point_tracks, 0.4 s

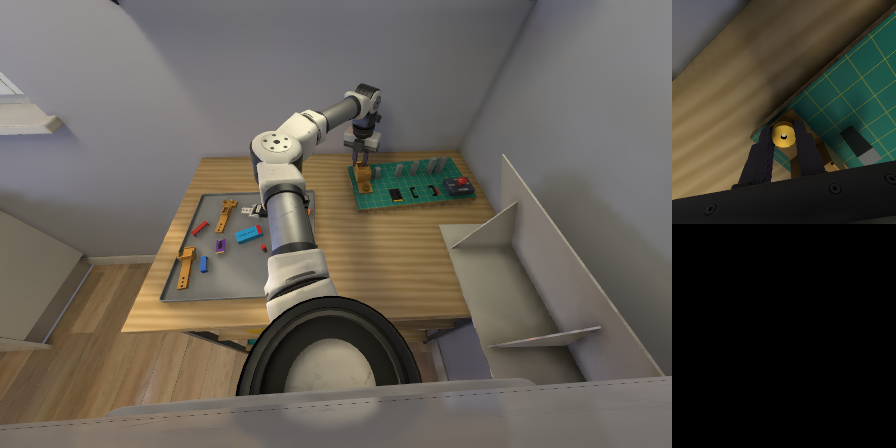R 84 -217 805, 0 58 81, 93 31 -22, 23. Base. Head -3 54. Camera 570, 0 -58 -81
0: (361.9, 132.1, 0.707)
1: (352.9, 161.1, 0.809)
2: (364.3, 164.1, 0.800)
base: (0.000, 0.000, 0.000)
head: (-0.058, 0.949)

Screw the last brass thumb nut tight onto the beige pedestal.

0: (361.8, 132.4, 0.708)
1: (357.4, 160.9, 0.812)
2: (359.0, 164.5, 0.800)
